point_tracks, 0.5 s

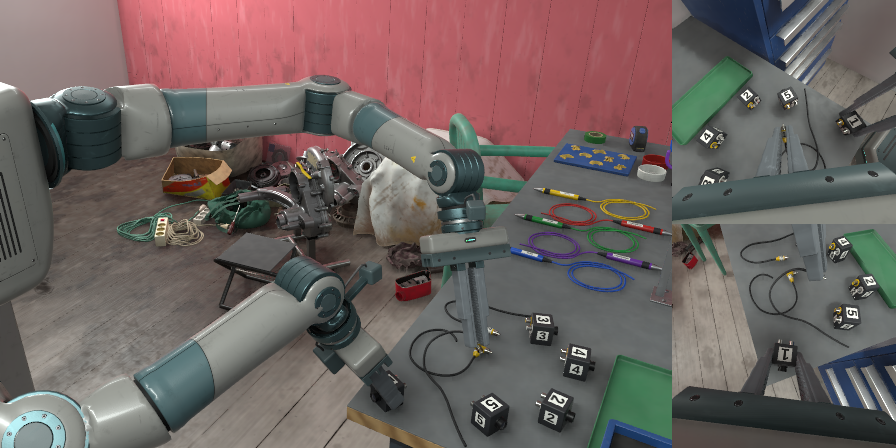R 73 249 979, 41 64 64, 54 40 -74, 39. L 216 176 1000, 12 99 -3, -97 11 -23, 9. Camera 705, 1 -88 -47
0: (351.9, 346.8, 0.901)
1: (372.0, 377.1, 1.001)
2: (395.3, 400.1, 0.957)
10: (465.4, 259.7, 1.003)
11: (466.7, 338.6, 0.996)
12: (484.1, 335.7, 1.003)

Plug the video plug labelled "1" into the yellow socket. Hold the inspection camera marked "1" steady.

0: (351.8, 346.8, 0.901)
1: (373.8, 378.9, 0.997)
2: (393.3, 398.1, 0.960)
10: (466.2, 256.1, 1.005)
11: (454.3, 333.3, 1.001)
12: (467.6, 334.5, 0.999)
